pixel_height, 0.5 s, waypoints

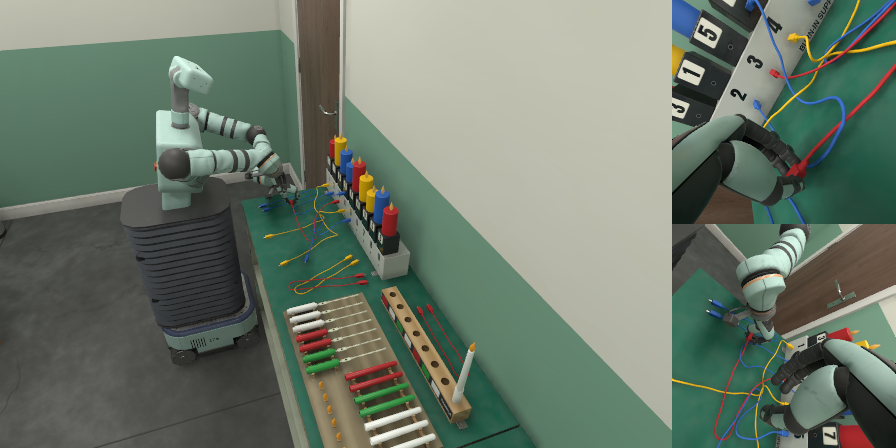R -194 838 1319, 20 98 -2, 11 0 99, 21, tips 13 22 104, 20 56 106, 6 57 105. L -191 1043 1547, 3 98 22, -96 9 -26, 7, tips 12 -28 104, 20 -47 105, 5 -48 105. Base. Camera 1076, 0 60 80, 100 0 0

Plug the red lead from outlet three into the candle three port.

R281189239500500500501t500500500i500500500 L292191079498529507493t501495499i499503499m499502499 B500500500
